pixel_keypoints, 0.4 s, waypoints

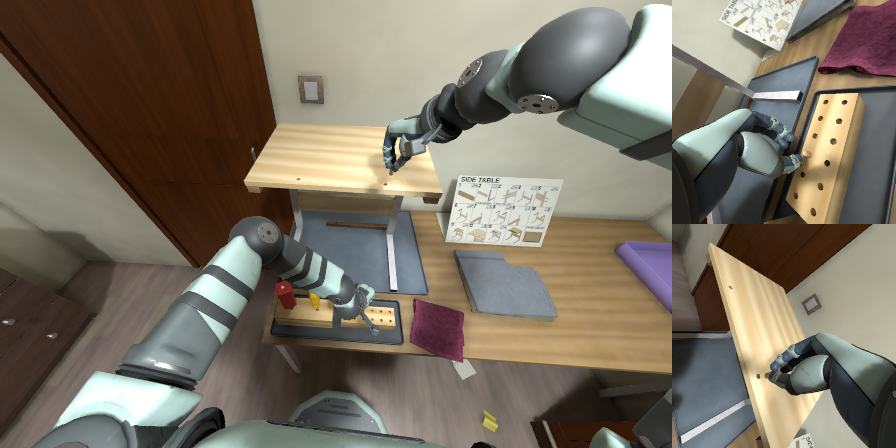R 114 -116 439, -3 58 82, -44 -74 51, 0, tips 13 34 104, 20 45 105, 5 46 105, -8 36 47. L 94 267 740, 0 67 74, -56 61 -56, 18, tips 12 -24 105, 20 -55 105, 5 -54 105, -8 -34 56. Base. Head 6 48. Camera 823, 0 -67 -74

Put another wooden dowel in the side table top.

R568336603556423582549412586t500503499i500499500m500498499r500500500 L531594499526624503530614496t500500500i500500500r500499500 B500500500
